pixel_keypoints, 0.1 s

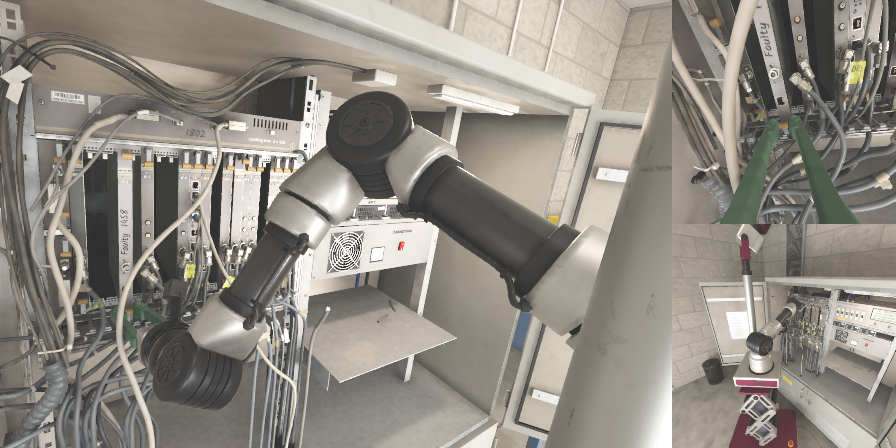R -342 148 596, -71 -9 70, 70 -8 71, 13. Camera 1402, 12 -96 -24

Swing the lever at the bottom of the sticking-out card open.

R321677496287646503301641488
